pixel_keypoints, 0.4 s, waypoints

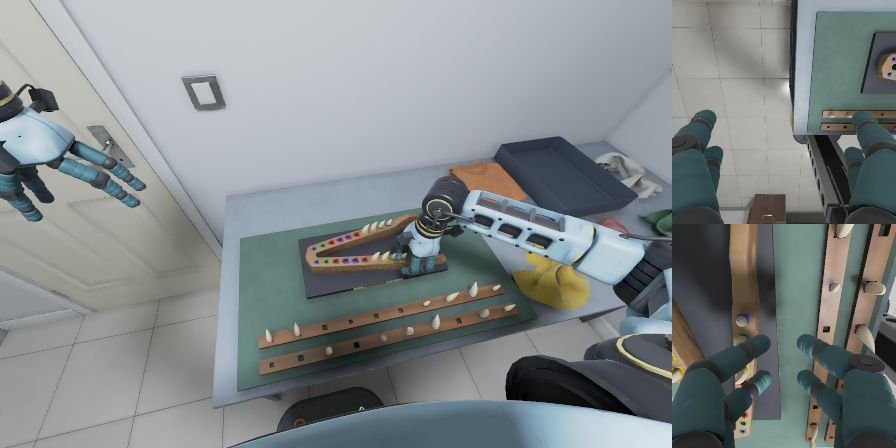R 184 95 637, -8 64 77, 20 76 -61, 22, tips 19 -19 131, 19 19 131, -19 20 131, -19 -20 131. L -381 -40 385, 0 62 79, 98 -16 13, 112, tips 19 66 131, 19 -66 131, -19 -66 131, -19 66 131. Base. Head -12 52. Camera 710, 0 -61 -79

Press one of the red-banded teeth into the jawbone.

R636559507610585504617604511t500500500i500500499m500499500r500501500 L171352499 B500500500
